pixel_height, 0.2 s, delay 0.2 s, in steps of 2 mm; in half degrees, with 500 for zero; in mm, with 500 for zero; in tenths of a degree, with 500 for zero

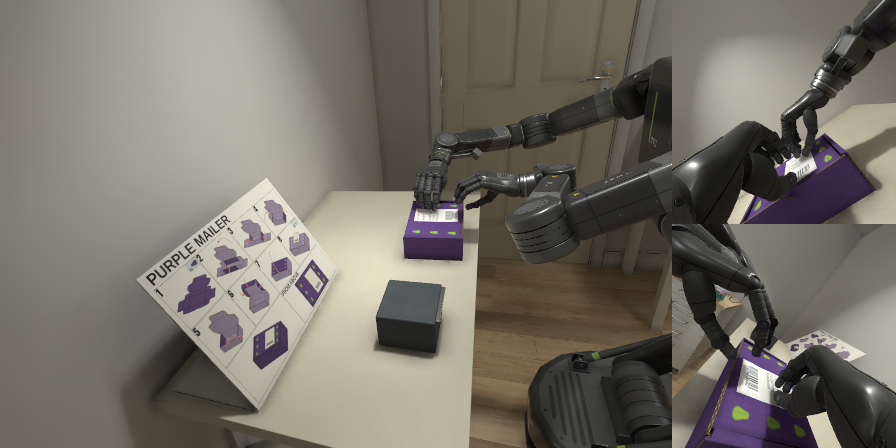R 209 477 974, -24 84 -48, -39 -54 -75, 2, tips 15 39 124, 21 56 125, 4 55 126, -12 56 122, -28 58 110. L 284 457 934, -66 70 25, 66 71 -26, 20, tips 15 -29 124, 21 -64 125, 4 -64 126, -12 -64 121, -28 -67 109. Base. Camera 1382, -7 45 89, 99 14 0

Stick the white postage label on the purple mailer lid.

R433207448501500499519t497481503i500500500m500500500r500500500l500500500 L460194474498493493491t500496500i500505500m500506500r500504500l500505500
